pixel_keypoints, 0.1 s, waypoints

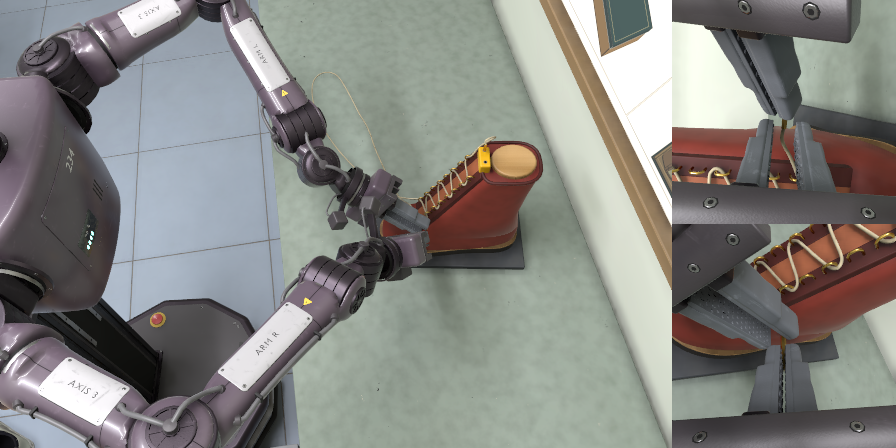R 148 25 1063, 57 -21 80, 79 -14 -60, 2. L 148 2 1083, 86 48 19, -42 44 79, 16. Base. Camera 1103, -8 -51 -86

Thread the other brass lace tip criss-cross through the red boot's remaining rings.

R548546501578521499586519502 L529455501580510499589499503 B500500500
